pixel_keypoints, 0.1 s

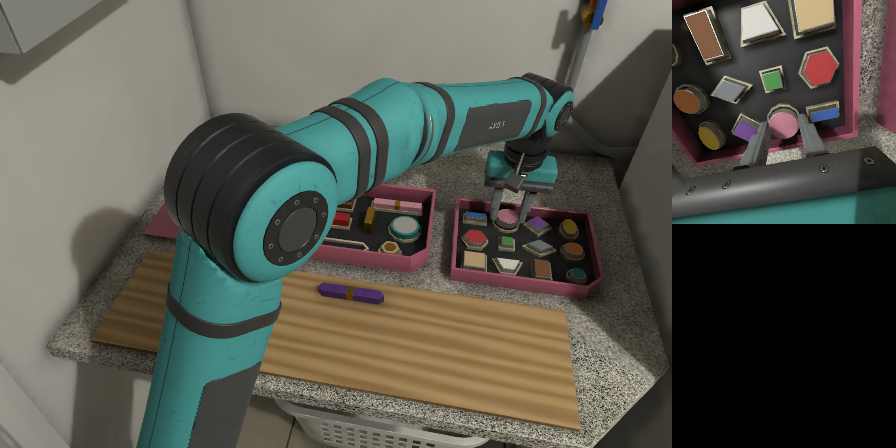R 317 -19 962, 2 74 68, -98 -13 17, 38. Camera 678, -2 -74 -68

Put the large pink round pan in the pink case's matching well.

R683409505683490505656484504
